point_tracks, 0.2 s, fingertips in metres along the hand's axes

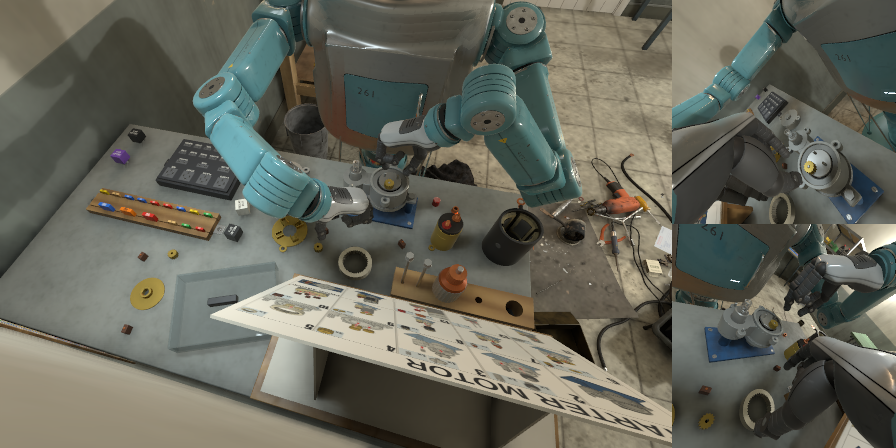R 19 5 629, 3 52 85, 93 -32 16, 55, tips 15 -2 124, 15 93 125, 6 44 74. L 117 -110 636, 3 51 86, 92 32 -22, 14, tips 15 -26 124, 15 -68 125, 7 -43 74. Base. Camera 668, -4 -52 -85
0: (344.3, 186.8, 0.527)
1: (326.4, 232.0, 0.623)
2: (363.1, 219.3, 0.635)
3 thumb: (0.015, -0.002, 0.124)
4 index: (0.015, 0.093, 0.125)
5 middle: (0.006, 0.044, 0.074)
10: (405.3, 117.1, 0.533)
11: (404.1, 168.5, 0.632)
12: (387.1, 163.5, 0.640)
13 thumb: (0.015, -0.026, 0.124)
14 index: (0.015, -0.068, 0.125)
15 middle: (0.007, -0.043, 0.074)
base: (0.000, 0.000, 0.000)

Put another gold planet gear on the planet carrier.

0: (330.9, 190.4, 0.543)
1: (319.3, 230.3, 0.644)
2: (349.3, 224.6, 0.647)
3 thumb: (0.015, 0.010, 0.124)
4 index: (0.015, 0.081, 0.125)
5 middle: (0.006, 0.044, 0.075)
10: (422.3, 134.6, 0.515)
11: (419.0, 184.6, 0.615)
12: (401.0, 179.8, 0.622)
13 thumb: (0.016, -0.026, 0.124)
14 index: (0.015, -0.067, 0.125)
15 middle: (0.006, -0.044, 0.073)
